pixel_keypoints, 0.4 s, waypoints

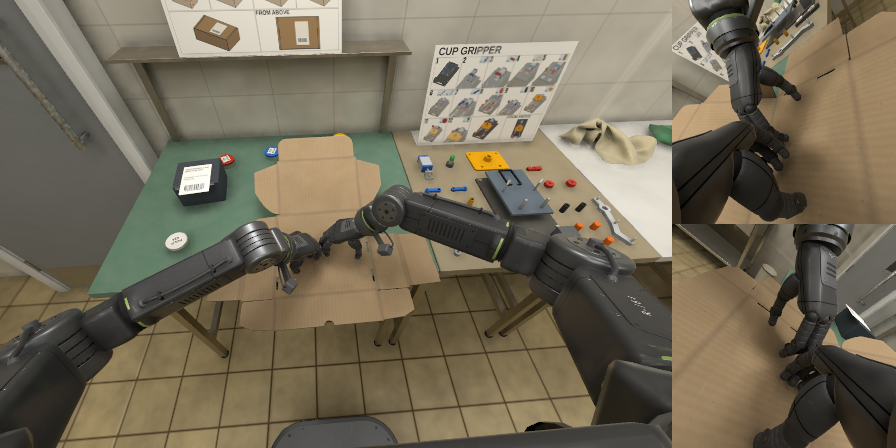R 14 73 681, -1 63 77, -99 -12 9, 61, tips 13 1 105, 17 75 105, 3 75 105, -10 77 102, -22 76 91. L -72 93 653, -9 56 82, -71 55 -45, 38, tips 13 -16 104, 18 -71 106, 3 -62 105, -11 -63 102, -23 -65 92. Base. Camera 1437, 0 -63 -77

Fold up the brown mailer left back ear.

R506500513522550510488542511t500501500i501503500m500501500r500500500l499503499 L414504472414566463439541469t500508500i500500500m500492500r500492500l500493500 B500500500
